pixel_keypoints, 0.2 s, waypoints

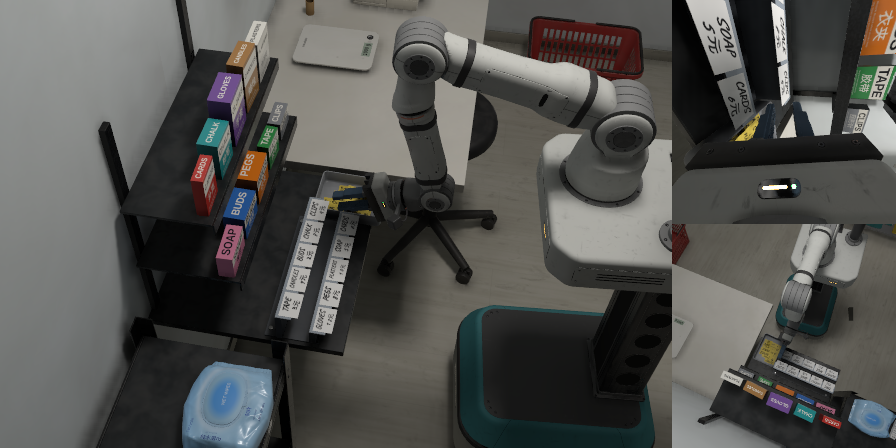R 11 -52 1854, -92 8 38, -33 -66 -68, 25. Camera 1446, 0 -65 -76

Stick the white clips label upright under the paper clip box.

R547460501500474503494456502
